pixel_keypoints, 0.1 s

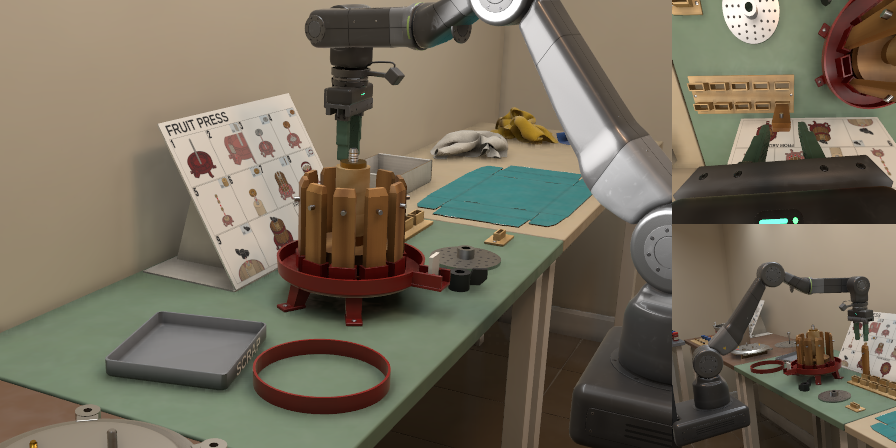R 23 -132 1693, -2 96 28, -40 25 -88, 40. Base. Camera 542, 2 -96 -28

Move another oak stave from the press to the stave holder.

R520263478521359480516369477 B500500500
